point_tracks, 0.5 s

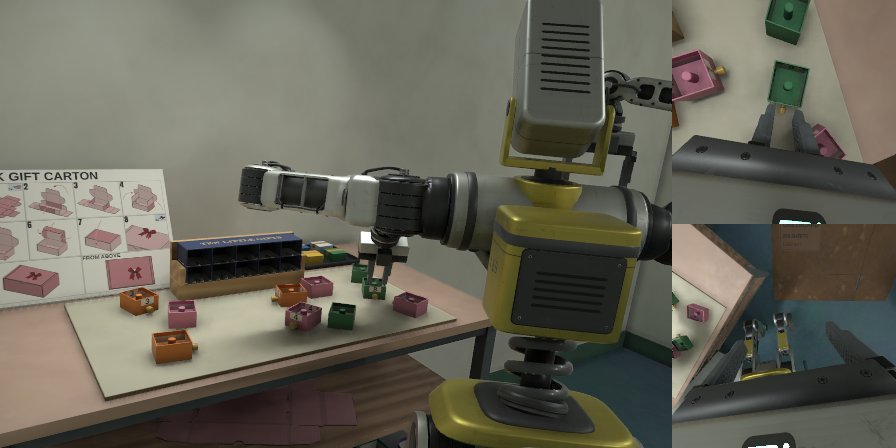R 546 -78 1161, -9 97 23, 99 10 -5, 110. L 99 128 1302, -9 79 61, 100 8 4, 25. Base. Camera 490, 9 -97 -23
0: (603.1, 129.2, 1.133)
1: (560.7, 183.2, 1.164)
2: (622.9, 189.1, 1.157)
10: (383.6, 238.1, 1.229)
11: (385.9, 277.6, 1.303)
12: (367.0, 276.1, 1.302)
base: (0.000, 0.000, 0.000)

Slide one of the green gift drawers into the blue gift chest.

0: (602.9, 129.2, 1.133)
1: (560.5, 183.1, 1.164)
2: (622.7, 189.1, 1.157)
10: (381.8, 254.4, 1.238)
11: (384.1, 292.8, 1.312)
12: (365.4, 291.4, 1.310)
